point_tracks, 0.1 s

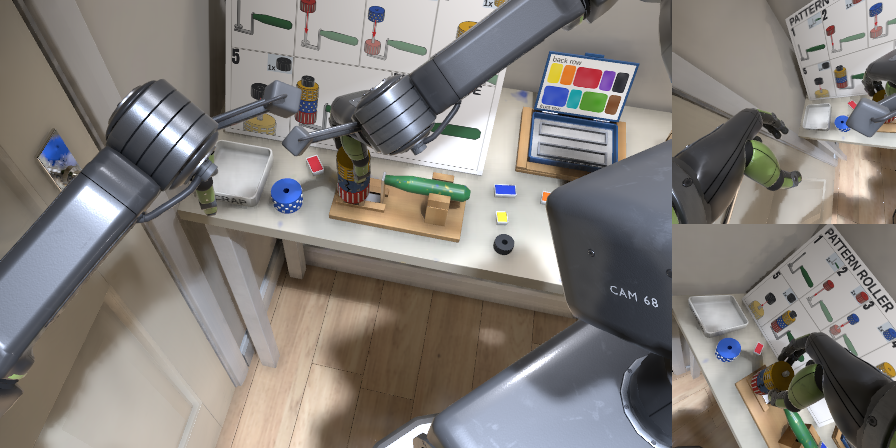R 23 -92 833, 3 51 86, -28 -82 50, 46, tips 15 16 125, 24 77 126, 6 77 126, -10 40 66, -22 39 60. L -153 -51 672, 3 52 85, 41 77 -48, 62, tips 15 -8 125, 24 -85 125, 6 -85 125, -10 -40 66, -21 -39 60. Base. Camera 1567, -3 -53 -85
0: (350.9, 95.4, 0.730)
1: (358.8, 174.8, 0.816)
2: (344.7, 138.1, 0.849)
3: (0.015, 0.016, 0.125)
4: (0.024, 0.077, 0.126)
5: (0.006, 0.077, 0.126)
6: (-0.010, 0.040, 0.066)
7: (-0.022, 0.039, 0.060)
10: (168.8, 102.8, 0.569)
11: (208.8, 205.3, 0.652)
12: (186.4, 151.1, 0.692)
13: (0.015, -0.008, 0.125)
14: (0.024, -0.085, 0.125)
15: (0.006, -0.085, 0.125)
16: (-0.010, -0.040, 0.066)
17: (-0.021, -0.039, 0.060)
base: (0.000, 0.000, 0.000)

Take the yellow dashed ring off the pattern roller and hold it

0: (350.9, 95.4, 0.730)
1: (356.9, 169.6, 0.821)
2: (346.6, 142.8, 0.845)
3: (0.015, 0.019, 0.125)
4: (0.024, 0.072, 0.126)
5: (0.006, 0.073, 0.126)
7: (-0.021, 0.039, 0.060)
10: (169.0, 102.8, 0.569)
11: (208.8, 205.3, 0.652)
12: (186.4, 150.9, 0.692)
13: (0.015, -0.008, 0.124)
15: (0.007, -0.085, 0.125)
